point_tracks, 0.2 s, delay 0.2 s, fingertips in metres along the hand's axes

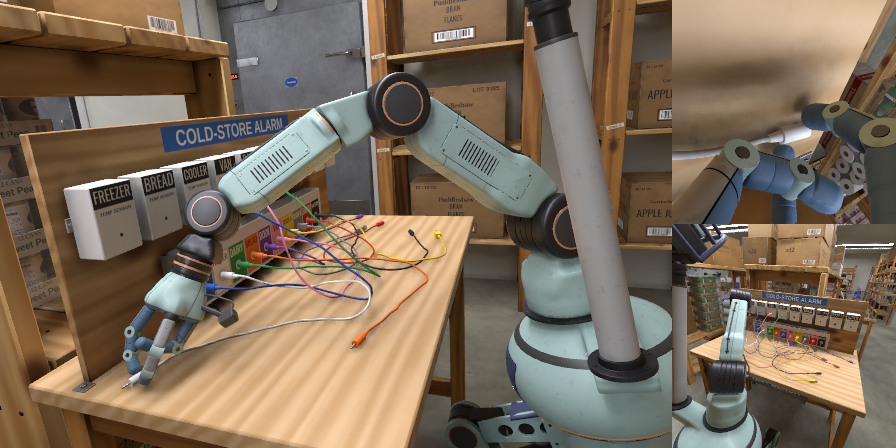R -281 220 664, -34 92 -17, -63 -36 -69, 34, tips 0 28 102, 20 11 147, -20 11 147. Base. Camera 371, -8 -96 -26
0: (179.9, 293.6, 0.684)
1: (163.9, 371.8, 0.682)
2: (131.0, 367.2, 0.645)
3 thumb: (0.000, 0.028, 0.102)
4 index: (0.020, 0.011, 0.147)
5 middle: (-0.020, 0.011, 0.147)
base: (0.000, 0.000, 0.000)

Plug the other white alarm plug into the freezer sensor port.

0: (178.7, 292.3, 0.687)
1: (162.8, 370.4, 0.684)
2: (130.3, 365.8, 0.647)
4 index: (0.020, 0.012, 0.147)
